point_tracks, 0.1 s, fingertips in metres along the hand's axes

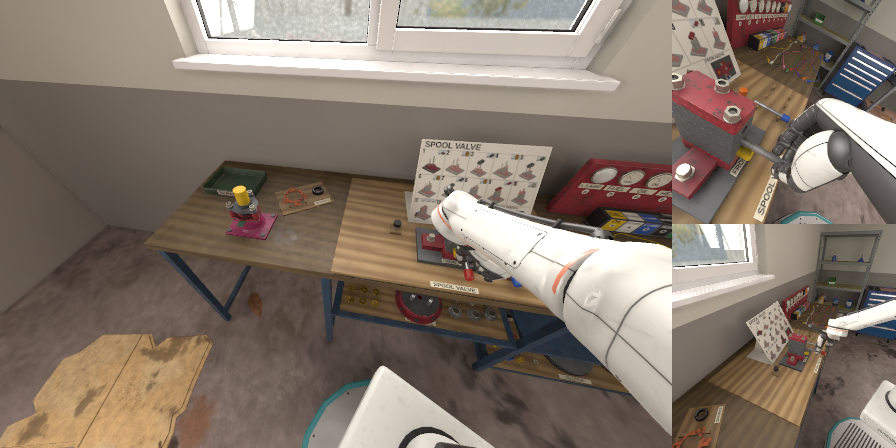R 387 113 658, 3 52 86, 99 9 -10, 7, tips 21 52 176, 33 81 178, 8 80 178, -15 61 79, -31 60 72. Base. Camera 687, 0 -69 -73
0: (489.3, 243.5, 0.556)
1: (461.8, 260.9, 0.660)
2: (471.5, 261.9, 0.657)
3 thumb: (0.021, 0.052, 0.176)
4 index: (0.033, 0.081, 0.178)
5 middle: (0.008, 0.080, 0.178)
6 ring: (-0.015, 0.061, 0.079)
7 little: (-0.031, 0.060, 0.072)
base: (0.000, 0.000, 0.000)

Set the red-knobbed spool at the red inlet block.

0: (489.0, 242.4, 0.556)
1: (462.8, 260.0, 0.660)
2: (470.0, 260.7, 0.658)
3 thumb: (0.023, 0.077, 0.167)
4 index: (0.031, 0.070, 0.173)
5 middle: (0.008, 0.066, 0.171)
7 little: (-0.031, 0.059, 0.072)
